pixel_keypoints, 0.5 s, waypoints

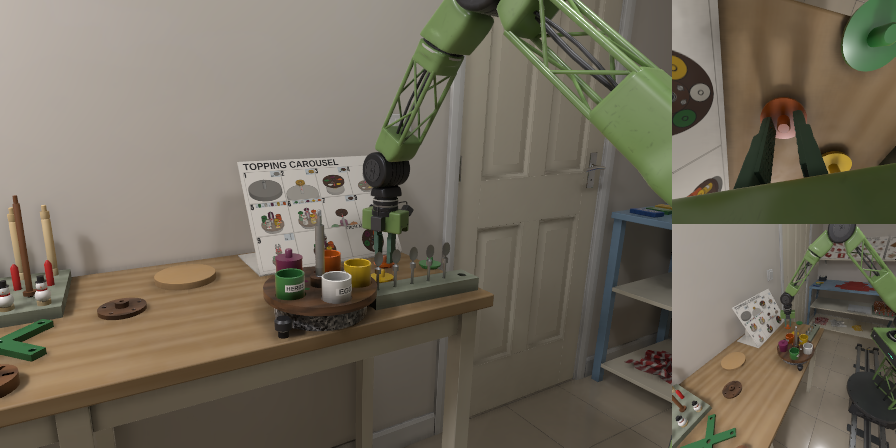R 125 100 1164, 1 97 23, 80 13 -59, 24. Base. Camera 376, 0 -97 -23

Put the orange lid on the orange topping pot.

R548488500544554494550557506 B500500500
